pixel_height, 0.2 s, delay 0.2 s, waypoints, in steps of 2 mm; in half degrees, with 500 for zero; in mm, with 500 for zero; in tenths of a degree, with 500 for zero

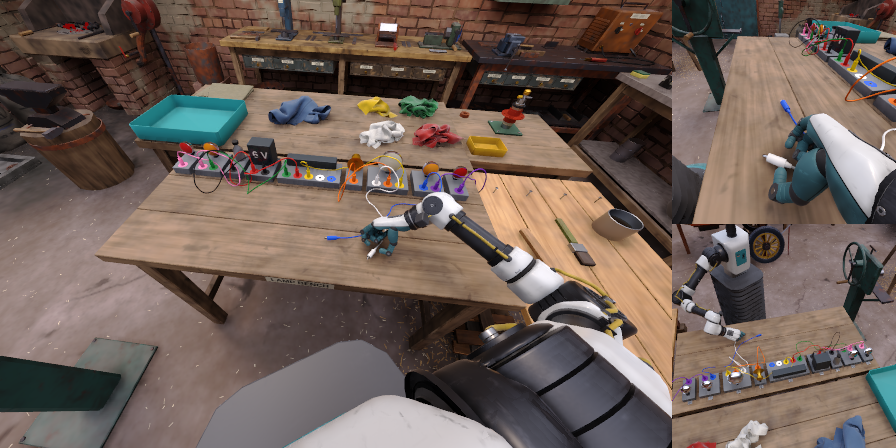R 128 573 368, -31 85 -42, -81 0 59, 18, tips 17 23 106, 17 69 108, 6 44 74, -10 41 66, -21 39 60. Base. Camera 1390, 2 77 63, 100 -3 0

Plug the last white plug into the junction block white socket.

R370254397500505500494t501503500i500495499m500500499r500500499l500500500 B500499501
